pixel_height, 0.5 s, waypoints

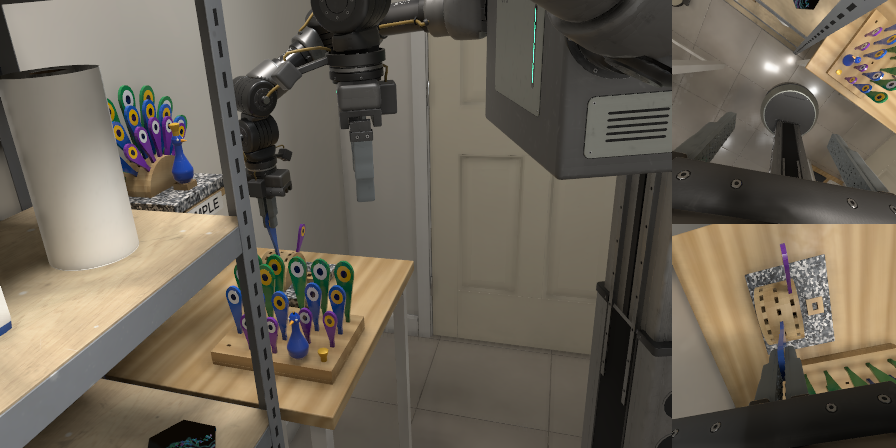R -187 482 1218, 2 100 4, 94 0 -34, 5. L 16 223 698, 0 100 0, -1 0 100, 110. Base. Camera 663, -3 38 92, 100 8 0

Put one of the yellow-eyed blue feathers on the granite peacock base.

R270226168501500500495 L362175440
